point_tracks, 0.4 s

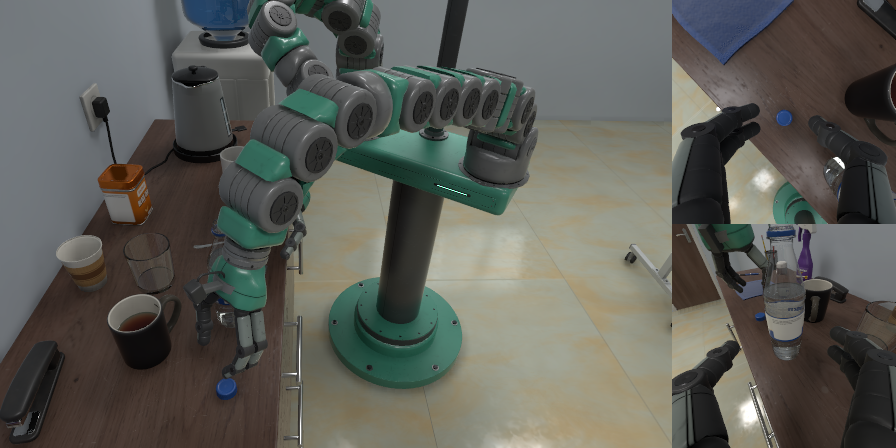R -141 32 813, -41 78 -48, -91 -28 31, 100, tips 0 -59 145, 12 58 146, -12 58 146. L -163 178 634, -29 90 32, -74 -43 52, 54, tips 0 36 145, 12 -35 146, -12 -35 146. Camera 635, 4 -79 -61
0: (287.7, 191.2, 0.870)
1: (286.1, 250.5, 0.794)
2: (229.6, 231.0, 0.832)
3: (0.000, -0.059, 0.145)
4: (0.012, 0.058, 0.146)
5: (-0.012, 0.058, 0.146)
10: (238.4, 276.0, 0.596)
11: (203.8, 334.9, 0.654)
12: (235.4, 364.8, 0.615)
13: (0.000, 0.036, 0.145)
14: (0.012, -0.035, 0.146)
15: (-0.012, -0.035, 0.146)

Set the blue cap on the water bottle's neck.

0: (280.4, 207.7, 0.864)
1: (274.1, 264.3, 0.778)
2: (220.9, 244.8, 0.814)
3: (0.000, -0.055, 0.145)
4: (0.012, 0.054, 0.146)
5: (-0.012, 0.054, 0.146)
10: (238.2, 283.4, 0.605)
11: (204.9, 340.7, 0.664)
12: (236.3, 370.6, 0.625)
13: (0.000, 0.037, 0.145)
